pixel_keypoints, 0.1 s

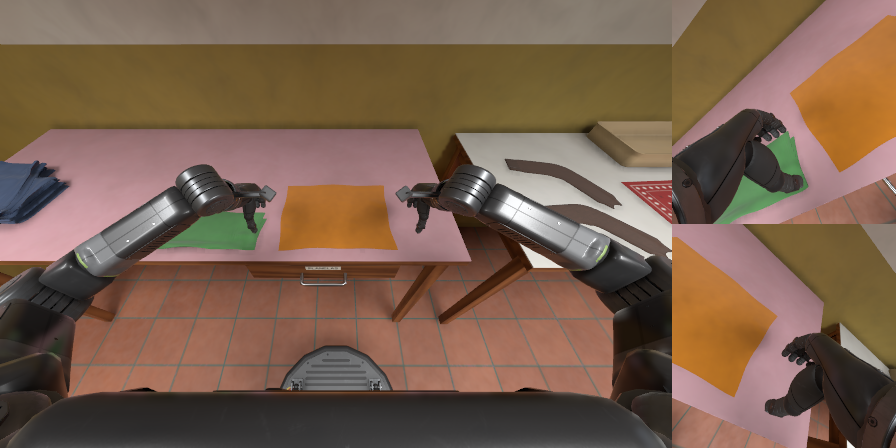R 218 -23 615, 1 61 79, 0 -79 61, 73, tips 15 3 125, 21 91 125, 4 90 125, -13 91 121, -27 89 109. L -216 -23 616, 0 61 79, 0 79 -61, 73, tips 15 -3 124, 21 -91 125, 4 -91 125, -12 -91 121, -27 -91 108. Base. Head 0 52. Camera 1411, 0 -61 -80

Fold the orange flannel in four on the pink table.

R581432529571499530566465519t500500500i500499500m500500500r500500500l499503499 L416432531425498532432465521t500500500i500500500r500500500l500501500 B500500500 E500500
